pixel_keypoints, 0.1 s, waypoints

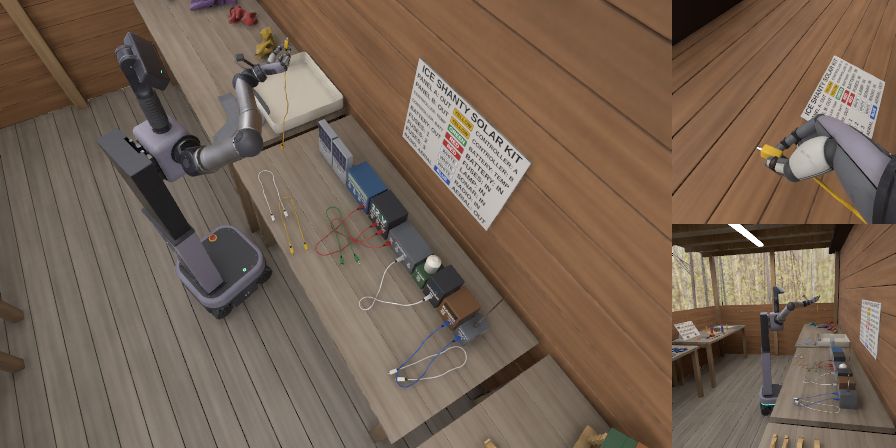R -175 -622 1408, 45 -89 5, 87 43 -25, 3, tips 14 28 104, 13 49 105, 6 38 53, -8 36 47. Base. Camera 2340, 1 -52 -86

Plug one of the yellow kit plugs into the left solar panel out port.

R434280499448235499451237501t501512496i503486494m500500500r500499501
